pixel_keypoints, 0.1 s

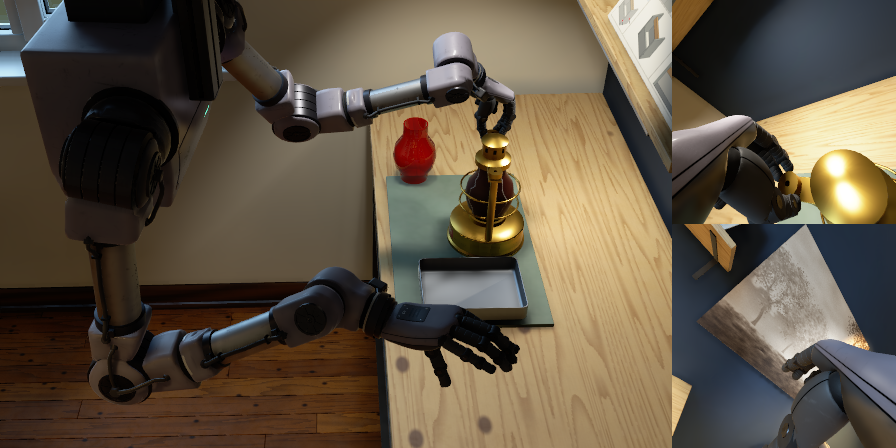R 194 197 1241, 63 75 18, 68 -43 -59, 96, tips 15 -12 123, 26 105 124, 5 106 125, -16 106 122, -40 102 103. L 323 -190 1838, 2 79 62, -86 33 -39, 23, tips 14 -26 125, 22 -65 125, 5 -63 124, -12 -42 56, -27 -38 52. Base. Camera 1230, -2 -78 -62

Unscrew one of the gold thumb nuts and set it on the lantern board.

R585615500 L660284500643362504666361495t499502500i500498500m500498500r500500500l500500500 B500500500
